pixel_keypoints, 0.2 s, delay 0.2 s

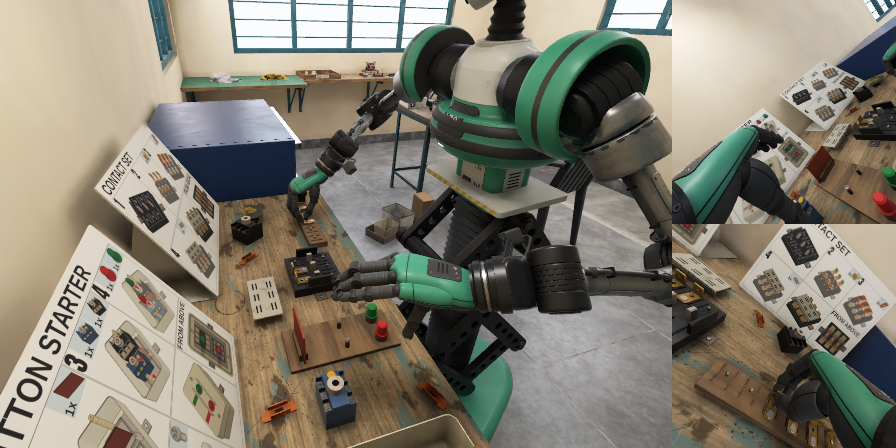R -90 -22 960, -9 87 48, -94 8 -32, 0, tips 15 41 124, 23 54 125, 6 53 125, -9 41 62, -21 40 56. L 57 117 491, -54 64 54, 80 60 8, 96, tips 15 12 123, 21 -106 124, 4 -106 125, -13 -107 122, -28 -104 102. Base. Camera 504, 2 -86 -50

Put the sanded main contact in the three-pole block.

R468419493t502516494i499493497m500492496r499501495l500501497 L599547500 B500500500
